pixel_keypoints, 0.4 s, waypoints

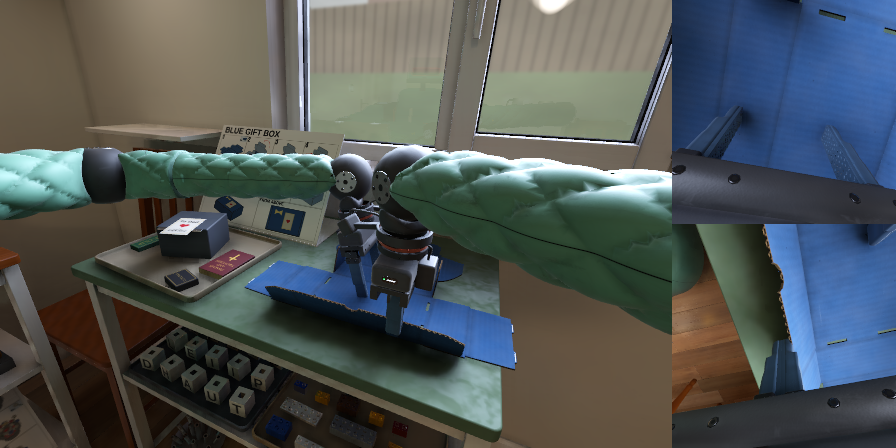R 84 143 460, -1 92 40, 41 -36 84, 0. L 70 110 649, 22 94 26, -42 33 -85, 89. Base. Camera 1121, 2 -93 -37

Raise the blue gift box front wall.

R569526559563626586566613580 L521506506523610502541569508 B500500500
